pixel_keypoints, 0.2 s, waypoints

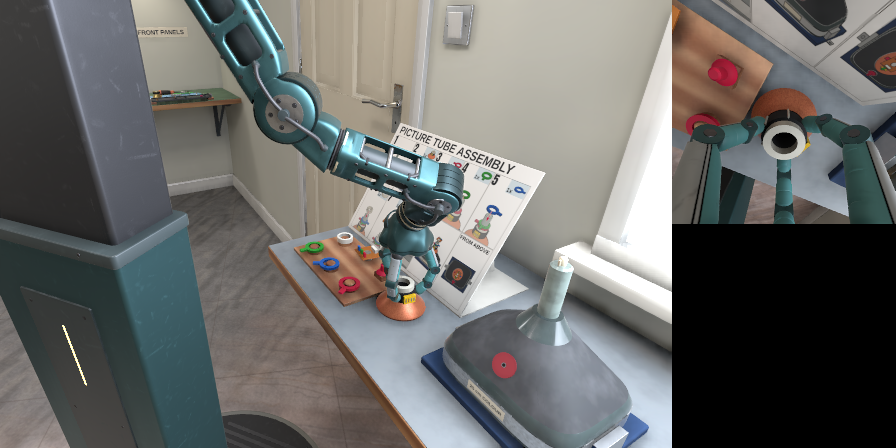R 129 123 800, 0 89 45, 50 39 -77, 46, tips 0 -32 152, 28 16 152, -25 15 151. Base. Camera 523, 0 -89 -45

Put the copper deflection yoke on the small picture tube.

R572497482559570477575590490t500516495i477487490m519489491
